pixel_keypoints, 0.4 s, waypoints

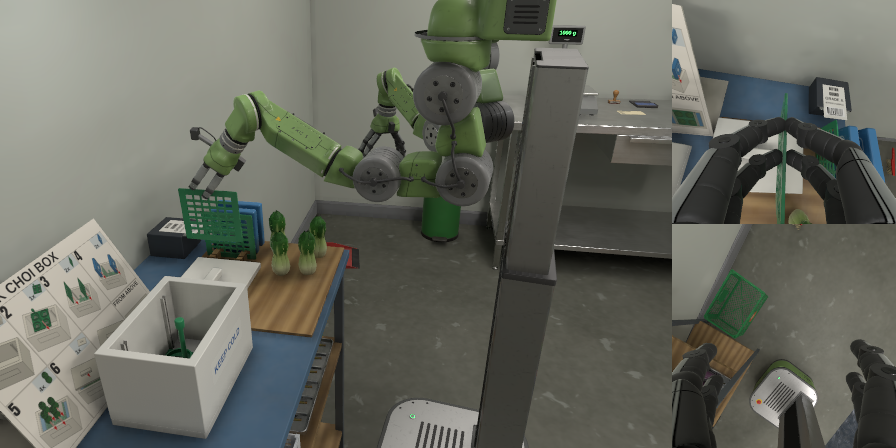R 157 -236 1798, -6 83 55, 93 -16 33, 126, tips 18 -74 147, 18 74 147, -18 74 147, -18 -74 147. L -324 -87 1269, -58 62 53, 14 -57 81, 0, tips 18 7 146, 18 -6 146, -18 -8 146, -18 8 146. Base. Camera 759, -1 -90 -44

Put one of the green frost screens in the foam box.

R548347500i500500500m500500500 L375395379349452379346459377t500498499i500505498m500505498r500496498 B500500500
